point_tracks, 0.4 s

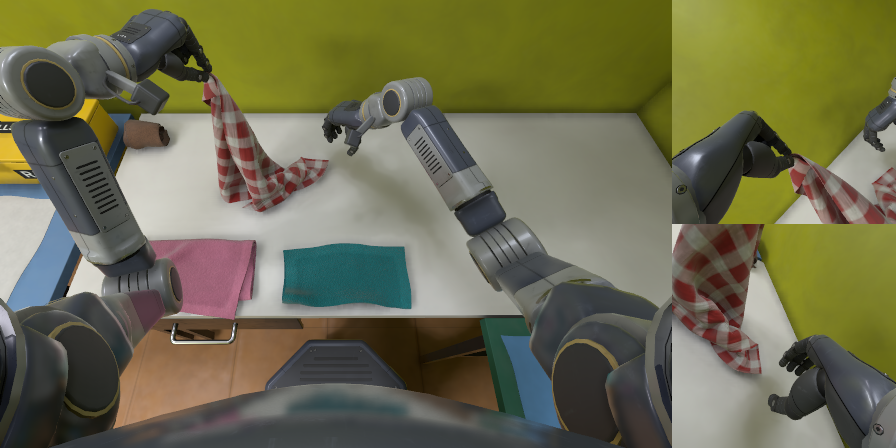R 12 -192 731, -6 40 92, -74 -63 22, 44, tips 15 18 124, 21 76 125, 4 77 125, -12 77 122, -28 78 109. L -213 -247 489, 19 -4 98, -32 94 10, 0, tips 14 -39 125, 16 -53 126, 6 -45 62, -10 -43 56, -22 -42 51. Base. Head 0 62. Camera 1440, 0 -47 -88
0: (344.9, 105.3, 0.621)
1: (350.2, 150.7, 0.723)
2: (330.4, 135.3, 0.738)
3: (0.015, 0.018, 0.124)
4: (0.021, 0.076, 0.125)
5: (0.004, 0.077, 0.125)
6: (-0.012, 0.077, 0.122)
7: (-0.028, 0.078, 0.109)
10: (141.3, 23.8, 0.371)
11: (200.6, 75.1, 0.490)
12: (204.0, 62.7, 0.488)
13: (0.014, -0.039, 0.125)
14: (0.016, -0.053, 0.126)
15: (0.006, -0.045, 0.062)
16: (-0.010, -0.043, 0.056)
17: (-0.022, -0.042, 0.051)
base: (0.000, 0.000, 0.000)
head: (-0.001, 1.083)

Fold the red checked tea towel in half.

0: (323.9, 111.3, 0.657)
1: (334.5, 154.2, 0.757)
2: (313.2, 142.8, 0.771)
3: (0.015, 0.017, 0.124)
4: (0.021, 0.077, 0.125)
7: (-0.028, 0.079, 0.109)
10: (141.1, 23.8, 0.371)
11: (200.5, 75.1, 0.490)
12: (203.9, 62.7, 0.488)
13: (0.016, -0.053, 0.121)
14: (0.018, -0.040, 0.122)
15: (0.006, -0.044, 0.063)
17: (-0.021, -0.041, 0.051)
head: (-0.001, 1.081)
